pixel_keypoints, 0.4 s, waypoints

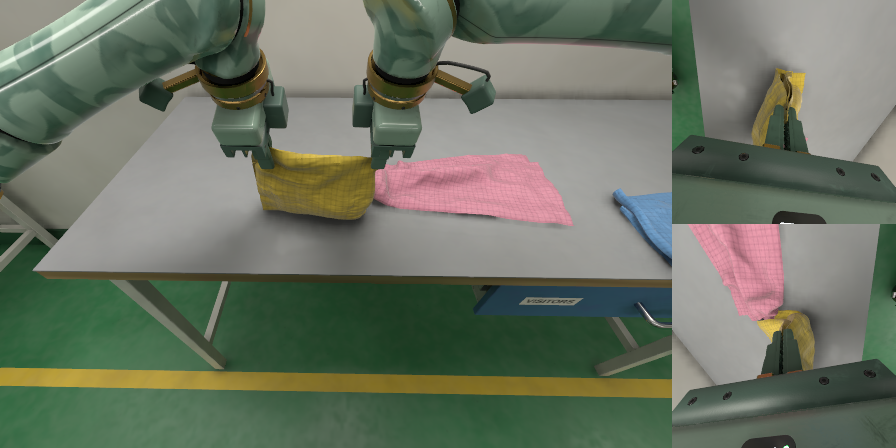R 63 -97 407, -2 41 91, -2 91 -41, 2. L -103 -98 409, 0 40 92, 2 -92 40, 4. Base. Head 0 48. Camera 515, 0 -67 -74

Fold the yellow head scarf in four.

R557318493539409493540423497 L402319497430404500427427495 B500500500
